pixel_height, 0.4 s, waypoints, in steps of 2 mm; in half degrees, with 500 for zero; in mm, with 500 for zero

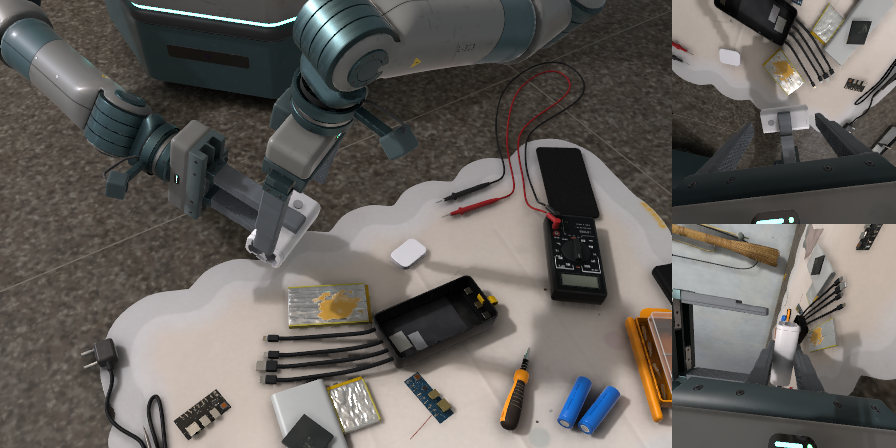R -55 624 510, 85 26 -46, -23 97 11, 32. L -49 577 509, -22 97 12, -46 0 -89, 114. Camera 737, 0 77 64, 100 0 0

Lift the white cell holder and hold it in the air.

R289229057450485527490 L323198081501470493500
